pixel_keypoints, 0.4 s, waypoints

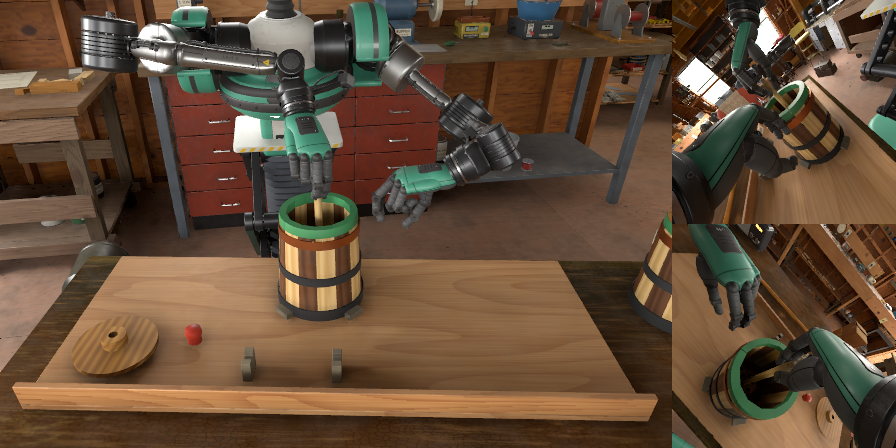R -33 -65 935, 1 86 51, 31 48 -82, 7, tips 15 37 125, 21 59 126, 4 59 126, -10 40 66, -21 39 60. L 110 -13 946, -34 80 49, 94 31 14, 36, tips 15 -22 125, 23 -72 125, 6 -73 125, -10 -40 66, -21 -39 60. Base. Camera 1440, -1 -86 -52

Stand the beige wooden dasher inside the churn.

R479338488477427496485441482t500490499i501509499m501509499r500500500l500500500 L584405500570494499545482500t499500500i500499500m500500500r500500500l501500500 B500500500
